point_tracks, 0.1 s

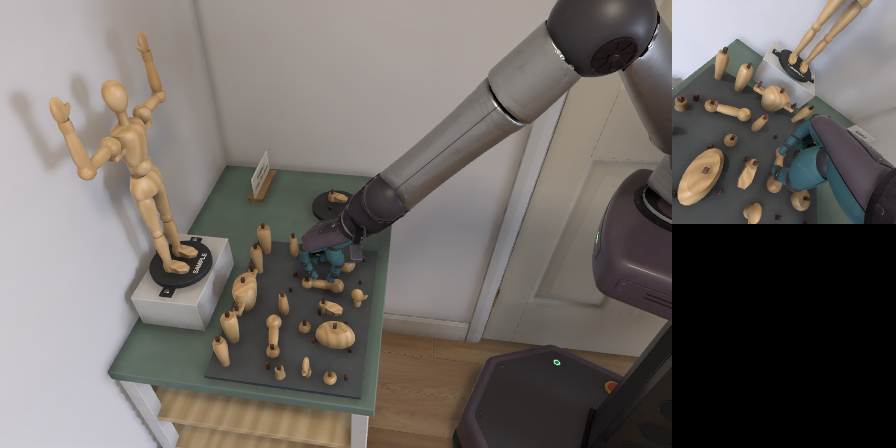R -26 98 873, 2 74 67, -95 -20 24, 8, tips 15 31 125, 16 63 126, 6 44 74, -10 40 66, -21 39 59. Camera 745, -1 -74 -67
0: (318.7, 228.0, 0.792)
1: (328.1, 275.5, 0.869)
2: (314.6, 272.2, 0.876)
3: (0.015, 0.031, 0.125)
4: (0.016, 0.063, 0.126)
5: (0.006, 0.044, 0.074)
6: (-0.010, 0.040, 0.066)
7: (-0.021, 0.039, 0.059)

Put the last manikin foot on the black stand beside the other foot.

0: (317.9, 241.1, 0.786)
1: (327.7, 287.3, 0.864)
2: (313.8, 284.6, 0.870)
4: (0.015, 0.063, 0.126)
